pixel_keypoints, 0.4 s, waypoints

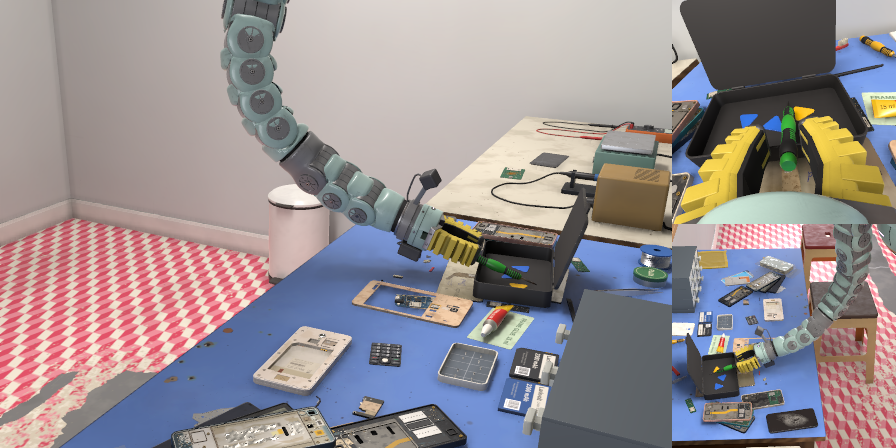R 216 38 1169, 90 41 -13, -28 32 -90, 28. Camera 472, 3 -94 -33

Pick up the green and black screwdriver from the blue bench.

R565500504635539501632553505
